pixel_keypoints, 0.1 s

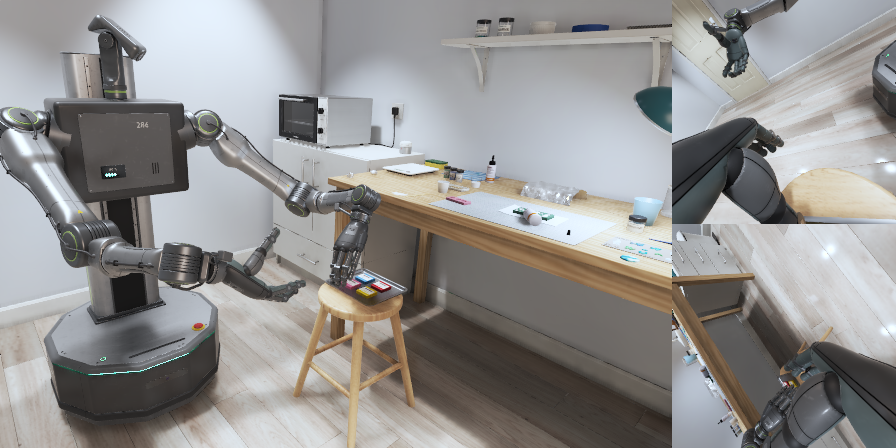R -114 83 994, 62 -43 66, 38 89 23, 114, tips 18 -13 147, 25 124 148, 5 125 149, -15 125 145, -33 123 122. L 25 152 1370, -2 94 34, 44 -29 85, 114, tips 18 13 147, 25 -124 148, 5 -125 149, -15 -125 145, -33 -123 122. Camera 1135, 4 -95 -31

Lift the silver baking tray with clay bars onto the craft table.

R412630534440547510464616523t500500500 L500543510510581509489606516
